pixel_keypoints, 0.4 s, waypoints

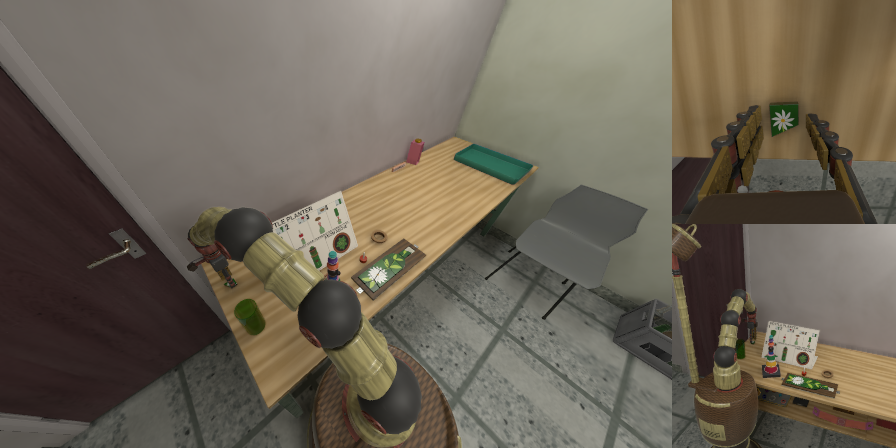R -460 237 960, 0 72 70, 69 51 -52, 52. Base. Camera 891, 1 -71 -70

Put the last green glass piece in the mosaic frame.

R384560512391577508397590516 B500500500
